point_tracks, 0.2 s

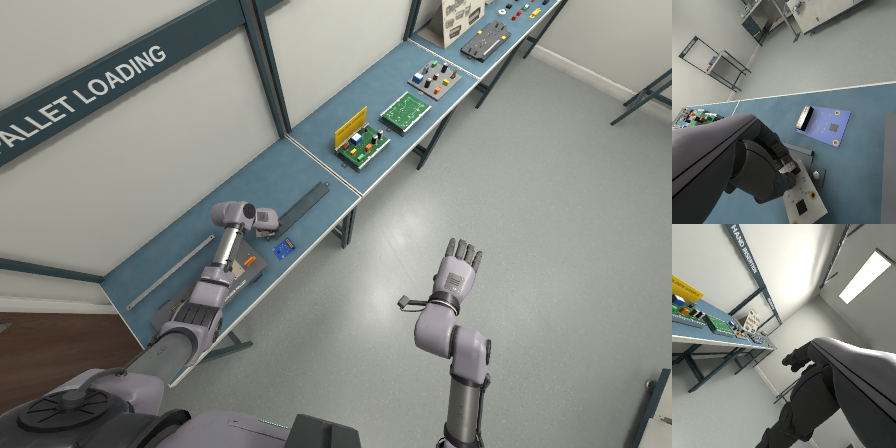R 302 104 653, 43 -10 90, 28 -93 -23, 96, tips 15 -12 123, 26 105 124, 5 106 125, -16 106 122, -40 102 103. L -253 20 934, -15 23 96, -98 10 -18, 7, tips 15 -37 124, 22 -59 125, 5 -59 125, -12 -41 59, -27 -38 54. Base. Camera 913, 0 -36 -93
0: (446.6, 274.4, 0.546)
1: (439.1, 280.5, 0.667)
2: (455.9, 242.0, 0.640)
3: (0.015, -0.012, 0.123)
4: (0.026, 0.105, 0.124)
5: (0.005, 0.106, 0.125)
6: (-0.016, 0.106, 0.122)
7: (-0.040, 0.102, 0.103)
10: (265.3, 220.7, 0.819)
11: (265.7, 228.5, 0.932)
12: (272.9, 227.7, 0.937)
13: (0.015, -0.037, 0.124)
14: (0.022, -0.059, 0.125)
15: (0.005, -0.059, 0.125)
16: (-0.012, -0.041, 0.059)
17: (-0.027, -0.038, 0.054)
base: (0.000, 0.000, 0.000)

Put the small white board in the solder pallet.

0: (446.5, 274.5, 0.546)
1: (439.0, 280.6, 0.667)
2: (455.9, 242.1, 0.640)
10: (260.9, 216.7, 0.781)
11: (262.8, 225.8, 0.894)
12: (268.4, 224.9, 0.898)
13: (0.018, -0.062, 0.112)
14: (0.021, -0.045, 0.120)
15: (0.005, -0.046, 0.119)
16: (-0.011, -0.041, 0.058)
17: (-0.027, -0.038, 0.053)
